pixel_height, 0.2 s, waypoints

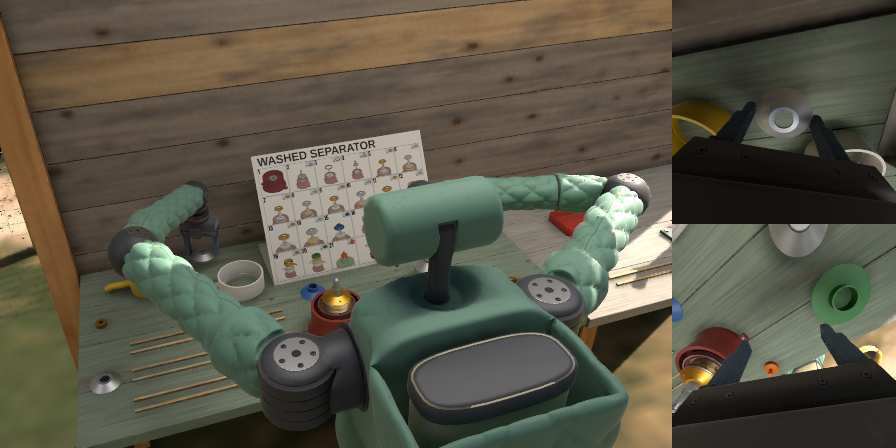R 204 1028 1405, -1 100 0, 100 1 -4, 97. L -442 1134 1622, -1 100 1, 100 1 -7, 77. Base. Camera 1199, -1 54 84, 100 2 0

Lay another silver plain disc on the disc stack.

R433262152500501500500 L211246098500500499489 B500500500
